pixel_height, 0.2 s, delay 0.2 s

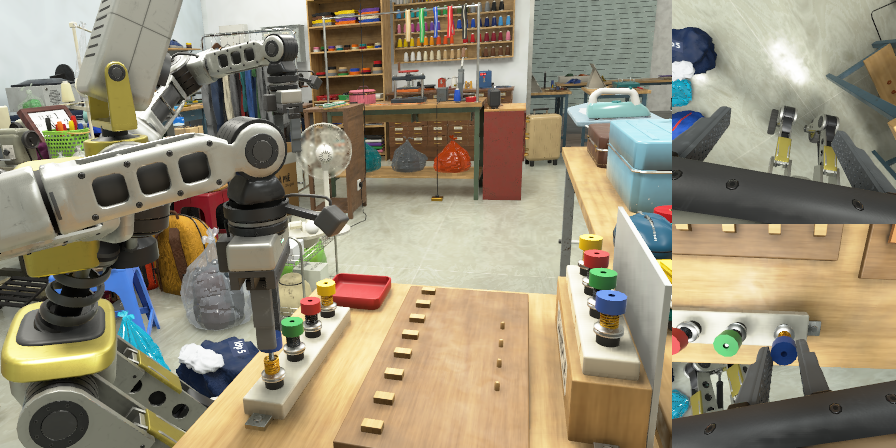R -92 284 571, 0 100 0, -5 0 -100, 27. L -119 165 1263, 0 100 0, 38 0 -92, 110. Base. Camera 377, -2 27 96, 100 6 0

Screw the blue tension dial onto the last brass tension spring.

R269336084500500500473 B500500500
